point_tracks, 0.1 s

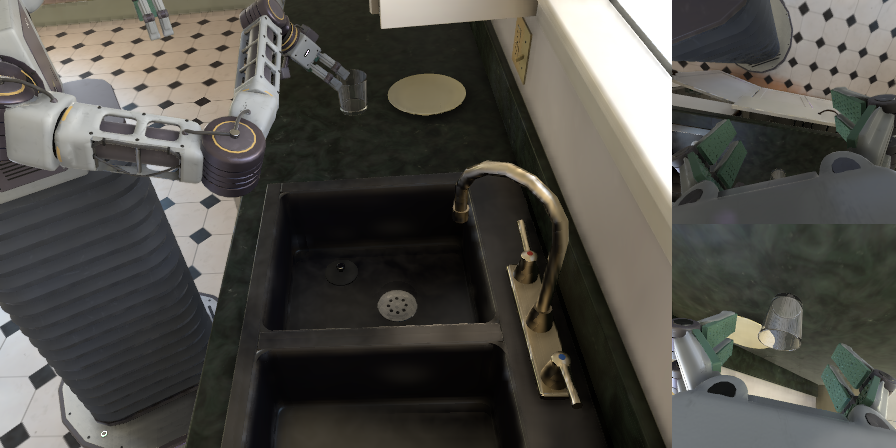R -19 -368 1330, 58 27 76, -57 -54 63, 112. L -407 -446 1242, 10 71 69, -44 -59 67, 112. Camera 1702, -10 -71 -69
0: (295.5, 45.3, 1.238)
1: (342.8, 81.4, 1.288)
2: (312.4, 61.6, 1.371)
10: (136.7, -28.6, 1.159)
11: (149.0, 16.3, 1.287)
12: (161.8, 36.8, 1.198)

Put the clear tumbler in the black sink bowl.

0: (296.7, 46.5, 1.241)
1: (343.9, 82.4, 1.291)
2: (313.5, 62.6, 1.374)
10: (136.9, -28.5, 1.160)
11: (149.1, 16.3, 1.287)
12: (162.0, 36.8, 1.198)
